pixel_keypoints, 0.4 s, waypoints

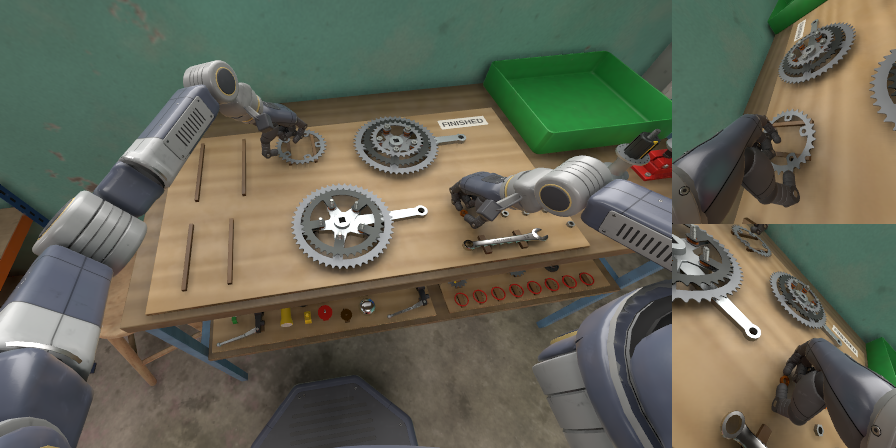R 270 -19 658, 0 56 83, -39 -76 51, 5, tips 18 32 107, 18 61 108, 6 43 74, -10 40 66, -21 39 59. L -119 -177 733, 0 56 83, -73 57 -39, 29, tips 16 -16 107, 16 -77 107, 6 -44 74, -9 -40 66, -21 -39 59. Base. Camera 540, 0 -56 -83

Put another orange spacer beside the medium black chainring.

R647428500627490503622481498t500500500i500498500m500500500r499500501l501501500 L442322500442394502456381498t499500500i500500500m500500499r500500499l499500500 B499499500
